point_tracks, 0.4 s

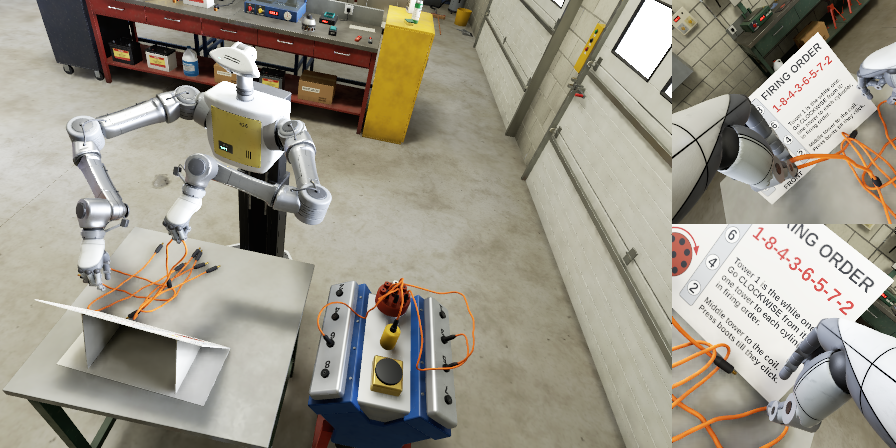R -740 185 1260, -7 77 63, 7 63 -77, 17, tips 15 27 134, 17 74 135, 7 47 81, -11 44 71. L -471 44 1187, -14 74 66, 38 -58 72, 0, tips 17 -44 134, 18 -55 136, 7 -48 68, -11 -47 61. Base. Camera 1200, 14 -73 -66
0: (91.9, 253.8, 1.185)
1: (106.2, 276.6, 1.275)
2: (101.8, 285.2, 1.246)
3: (0.015, 0.027, 0.134)
4: (0.017, 0.074, 0.135)
5: (0.007, 0.047, 0.081)
6: (-0.011, 0.044, 0.071)
10: (173.9, 207.4, 1.108)
11: (181.3, 235.8, 1.194)
12: (176.9, 239.8, 1.180)
13: (0.017, -0.044, 0.134)
14: (0.018, -0.055, 0.136)
15: (0.007, -0.048, 0.068)
16: (-0.011, -0.047, 0.061)
base: (0.000, 0.000, 0.000)

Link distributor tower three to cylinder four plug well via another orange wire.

0: (99.9, 250.0, 1.192)
1: (110.1, 274.7, 1.276)
2: (109.5, 282.6, 1.248)
4: (0.016, 0.073, 0.135)
10: (173.9, 207.3, 1.108)
11: (181.3, 235.6, 1.194)
12: (176.9, 239.6, 1.180)
13: (0.022, -0.080, 0.115)
14: (0.026, -0.019, 0.114)
15: (0.007, -0.048, 0.067)
16: (-0.011, -0.046, 0.060)
